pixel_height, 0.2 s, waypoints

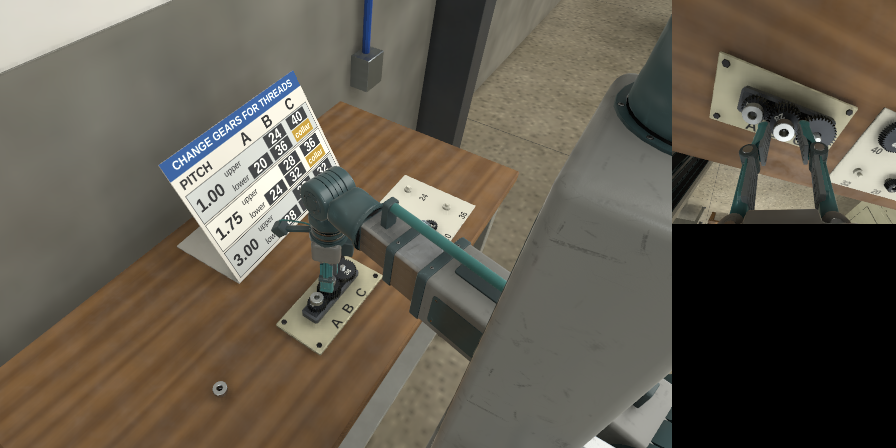R -9 752 556, 0 100 0, 19 0 98, 33. Camera 833, 0 73 68, 100 -1 0

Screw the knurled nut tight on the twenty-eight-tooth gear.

R328276082500419500500
